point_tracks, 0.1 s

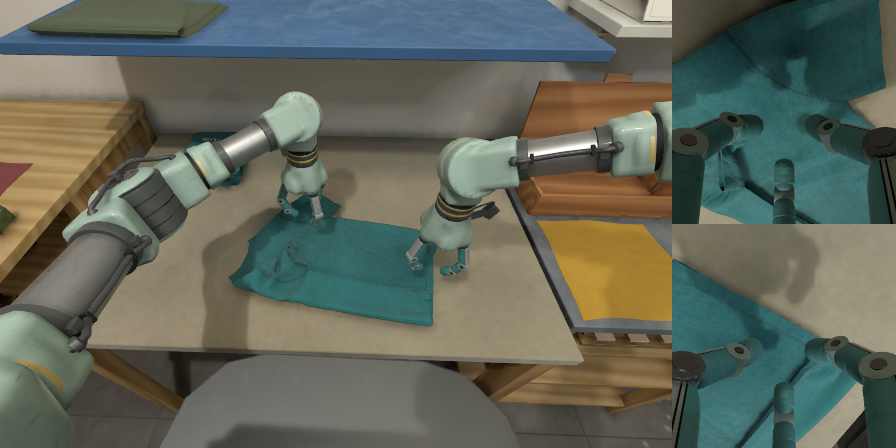R 192 74 630, 0 66 75, -18 74 -65, 39, tips 0 -28 147, 24 14 147, -24 14 147. L -65 -28 718, 0 65 76, 51 -65 57, 39, tips 0 28 147, 24 -14 146, -24 -14 146. Base. Head 3 49. Camera 593, 0 -66 -75
0: (447.2, 220.2, 0.539)
1: (430.9, 248.4, 0.649)
2: (431.4, 272.6, 0.611)
3: (0.000, -0.028, 0.147)
4: (0.024, 0.014, 0.147)
5: (-0.024, 0.014, 0.147)
10: (302.7, 169.8, 0.627)
11: (313.7, 202.9, 0.735)
12: (299.2, 219.3, 0.701)
13: (0.000, 0.028, 0.147)
14: (0.024, -0.014, 0.146)
15: (-0.024, -0.014, 0.146)
base: (0.000, 0.000, 0.000)
head: (0.050, 0.849)

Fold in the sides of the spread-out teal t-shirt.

0: (447.3, 222.7, 0.549)
1: (431.2, 249.9, 0.659)
2: (431.7, 274.0, 0.620)
10: (306.7, 171.9, 0.638)
11: (318.1, 204.9, 0.744)
12: (301.7, 219.8, 0.713)
13: (0.000, 0.027, 0.147)
